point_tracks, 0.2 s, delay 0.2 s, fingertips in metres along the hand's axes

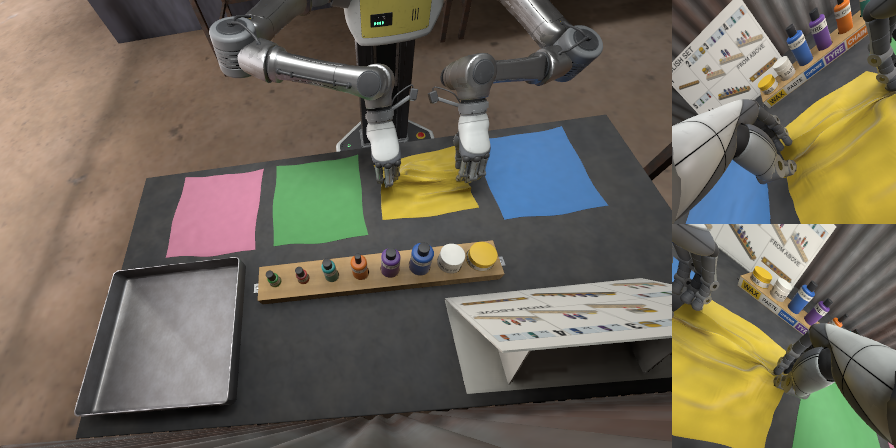R 142 -129 866, 13 49 86, 7 86 -51, 3, tips 18 44 134, 25 59 136, 6 67 134, -11 57 131. L 324 -139 853, 12 50 86, -7 -85 51, 23, tips 15 -31 134, 25 -70 135, 7 -70 135, -11 -71 132. Base. Camera 759, -12 -49 -86
0: (389.6, 141.8, 0.762)
1: (388.2, 170.6, 0.871)
2: (389.5, 177.4, 0.860)
3 thumb: (0.018, 0.044, 0.134)
4 index: (0.025, 0.059, 0.136)
5 middle: (0.006, 0.067, 0.134)
6 ring: (-0.011, 0.057, 0.131)
10: (470.2, 135.9, 0.750)
11: (457.4, 163.3, 0.864)
12: (461.9, 176.2, 0.842)
13 thumb: (0.015, -0.031, 0.134)
14 index: (0.025, -0.070, 0.135)
15 middle: (0.007, -0.070, 0.135)
16 ring: (-0.011, -0.071, 0.132)
base: (0.000, 0.000, 0.000)

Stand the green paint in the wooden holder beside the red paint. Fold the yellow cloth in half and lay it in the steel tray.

0: (390.9, 136.6, 0.749)
1: (389.3, 167.0, 0.857)
2: (390.5, 173.0, 0.847)
3 thumb: (0.018, 0.060, 0.128)
4 index: (0.023, 0.047, 0.132)
5 middle: (0.006, 0.066, 0.134)
10: (470.7, 133.4, 0.743)
11: (457.0, 159.3, 0.860)
12: (463.0, 176.4, 0.831)
13 thumb: (0.014, -0.023, 0.134)
14 index: (0.025, -0.079, 0.135)
15 middle: (0.007, -0.079, 0.135)
16 ring: (-0.011, -0.079, 0.132)
